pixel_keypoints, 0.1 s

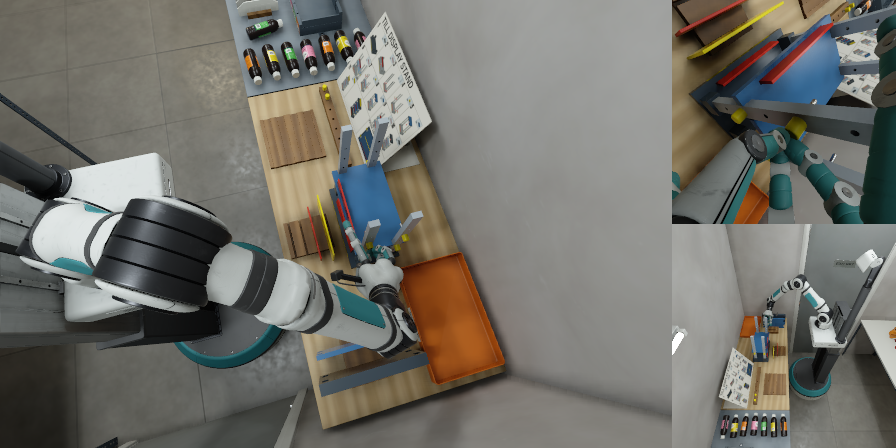R 91 72 799, -4 -49 87, 94 -32 -14, 0, tips 0 -5 147, 103 -33 137, 2 7 146, -8 4 151, -106 -34 135. Base. Camera 1026, 3 -31 -95

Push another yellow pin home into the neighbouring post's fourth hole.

R544593500532547499540543499t500498498i505497495m504499500r503499497l497499497 B500500501
